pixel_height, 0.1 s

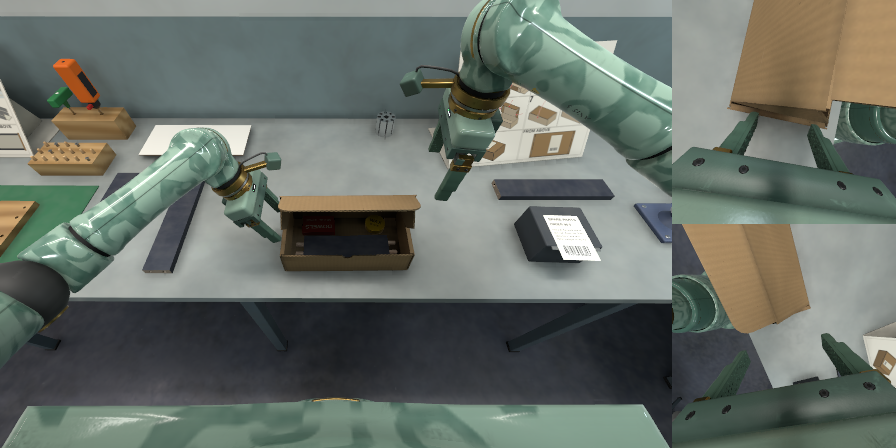R 175 345 356, -5 100 4, 8 -4 100, 100. L -128 503 357, 42 91 0, 1 -1 -100, 69. Base. Head 0 55. Camera 605, 0 82 57, 100 0 0

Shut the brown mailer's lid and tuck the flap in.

R411158276496491495500 L275221102500499500500 B500500500
